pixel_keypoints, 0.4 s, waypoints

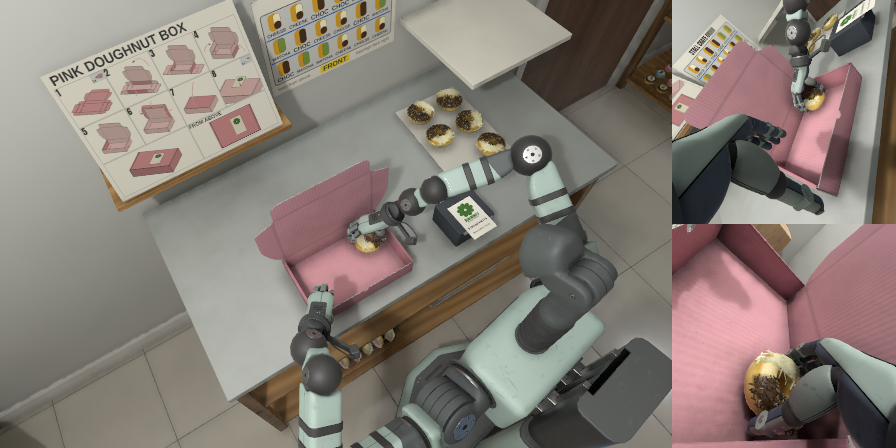R 89 44 1319, -3 50 86, -100 1 -4, 73, tips 11 -4 104, 17 81 105, 3 82 105, -11 81 102. L -18 199 1072, 8 33 94, -7 94 -33, 79, tips 13 7 104, 18 -84 106, 3 -85 106, -11 -86 102. Base. Camera 1987, -7 -50 -86

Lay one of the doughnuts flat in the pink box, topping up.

R533488504544520504514520504t500502500i500499500m500499500r500499500 L486615500490659501493599499t500500500i500498500m500500500r500500500 B500500500
